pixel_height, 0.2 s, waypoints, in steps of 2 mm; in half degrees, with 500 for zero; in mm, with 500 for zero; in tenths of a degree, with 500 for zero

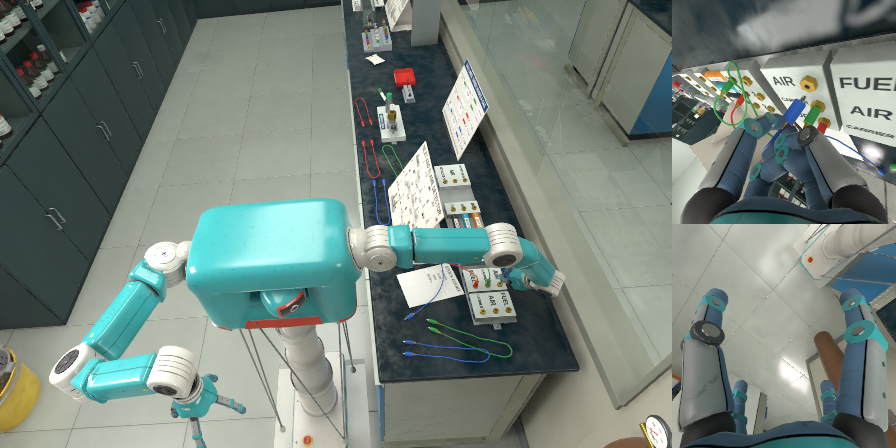R -355 936 321, 0 100 0, 100 0 3, 126, tips 0 -73 123, 72 0 123, 0 72 123, -72 0 123. L 474 1276 867, -32 71 63, 31 71 -63, 0, tips 0 -17 96, 8 0 124, 0 16 70, -7 0 124. Base. Camera 2226, -6 74 67, 100 8 0

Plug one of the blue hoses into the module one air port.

R207411645t500500500 L503274475500500500500t500494489i490500494m500501509r512500493 B500500500
